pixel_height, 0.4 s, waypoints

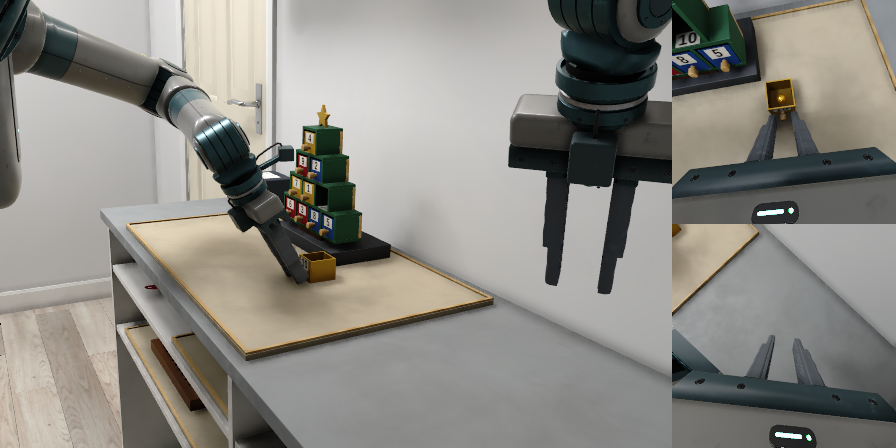R 232 189 548, 16 93 34, 91 0 -42, 34. L -59 369 1028, 44 87 24, 48 0 -88, 28. Base. Camera 395, 1 26 96, 100 -3 0

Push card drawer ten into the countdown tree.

R579271206 L294270026500500500472 B500500500
